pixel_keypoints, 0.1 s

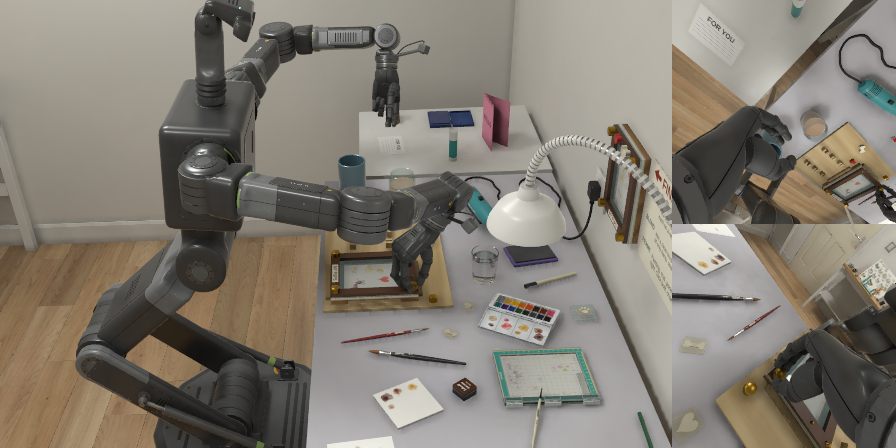R 172 131 1789, 5 85 52, -91 26 -33, 14, tips 15 30 124, 24 58 126, 7 60 125, -10 40 66, -21 39 59. L 148 -287 2184, -9 86 -49, -11 -50 -86, 23, tips 15 -27 124, 24 -66 125, 6 -66 125, -10 -40 66, -21 -39 59. Base. Camera 1117, -5 -85 -53

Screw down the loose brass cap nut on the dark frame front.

R576519500579585499572588502t501513496i499495498m499494497r500500498l501500498 L556290500553333498554349502t500500500m500500500l499500499 B500500500
